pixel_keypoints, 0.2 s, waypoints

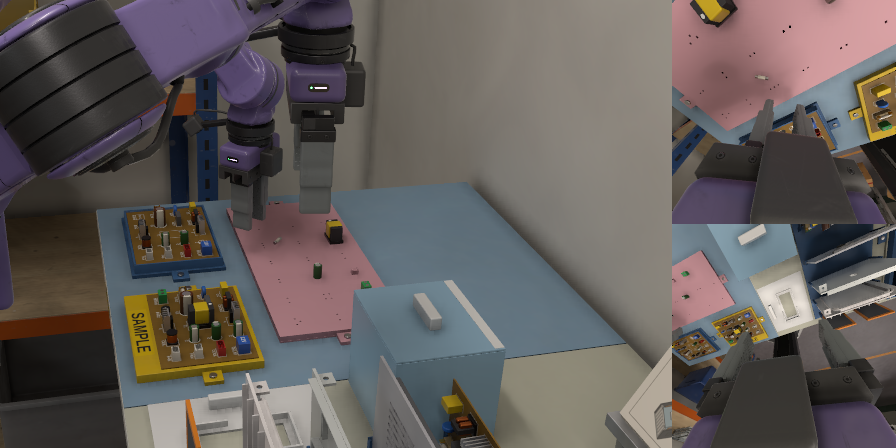R -24 -45 936, -4 90 44, 9 44 -89, 94. L -129 -12 1432, -5 89 44, -44 38 -82, 30. Base. Camera 1484, 4 -90 -44

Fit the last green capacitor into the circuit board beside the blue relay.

R479252500471398500479467500 L459400466443520472472509461
